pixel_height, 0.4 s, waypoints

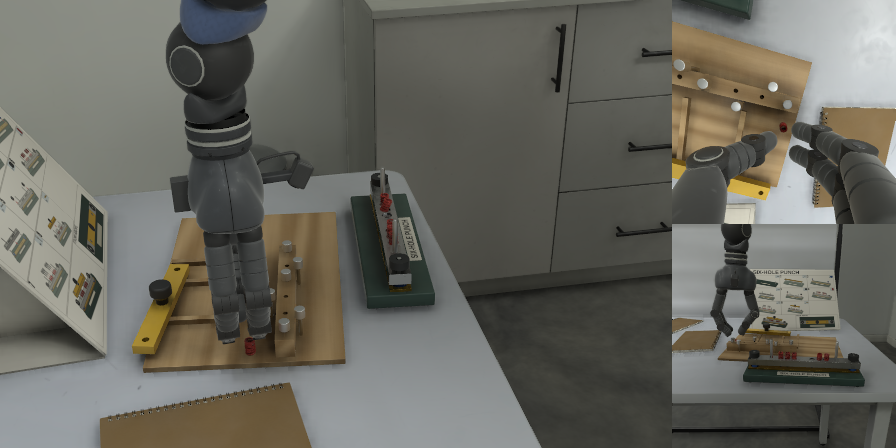R -113 496 722, 2 100 -7, 22 -7 -97, 15, tips 0 -20 177, 15 18 178, -15 17 178. Camera 553, -2 48 88, 100 3 0

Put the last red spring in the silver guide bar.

R241333031500500500501t500500500i500500500m500500501
